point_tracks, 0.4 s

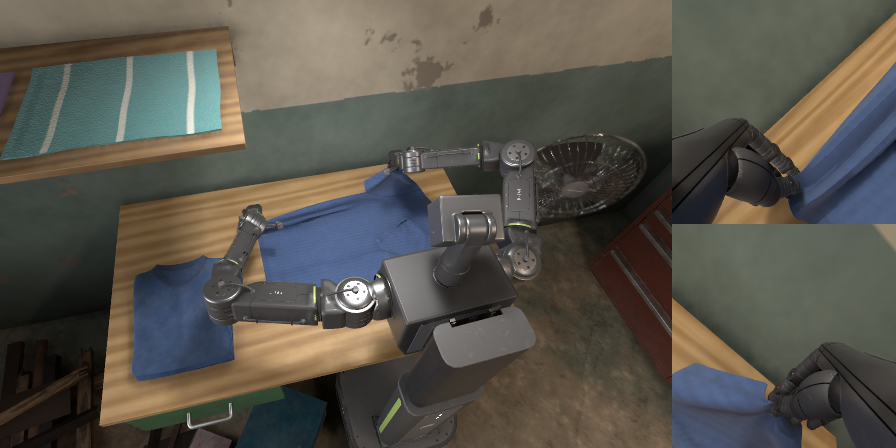R 199 -195 1441, -5 46 89, -21 -87 44, 0, tips 11 36 105, 19 43 106, 1 43 106, -11 38 102, -24 40 92. L -265 -8 1393, -6 43 90, 22 88 -41, 0, tips 13 -34 105, 19 -44 106, 2 -40 106, -11 -38 102, -24 -40 92. Base. Camera 1202, 2 -58 -82
0: (396.7, 147.6, 1.334)
1: (391.2, 170.8, 1.436)
2: (389.6, 166.3, 1.445)
3: (0.011, 0.036, 0.105)
4: (0.019, 0.043, 0.106)
5: (0.001, 0.043, 0.106)
6: (-0.011, 0.038, 0.102)
7: (-0.024, 0.040, 0.092)
10: (254.2, 204.3, 1.285)
11: (259.0, 223.3, 1.389)
12: (258.2, 218.2, 1.398)
13: (0.013, -0.034, 0.105)
14: (0.019, -0.044, 0.106)
15: (0.002, -0.040, 0.106)
16: (-0.011, -0.038, 0.102)
17: (-0.024, -0.040, 0.092)
base: (0.000, 0.000, 0.000)

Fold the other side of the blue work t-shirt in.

0: (397.5, 147.9, 1.329)
1: (391.9, 171.2, 1.431)
2: (390.4, 166.6, 1.439)
3: (0.017, 0.070, 0.087)
4: (0.015, 0.024, 0.097)
5: (0.004, 0.034, 0.101)
6: (-0.011, 0.039, 0.102)
10: (254.2, 205.0, 1.283)
11: (259.0, 223.9, 1.387)
12: (258.2, 218.7, 1.396)
13: (0.017, -0.065, 0.087)
14: (0.015, -0.024, 0.096)
15: (0.005, -0.032, 0.101)
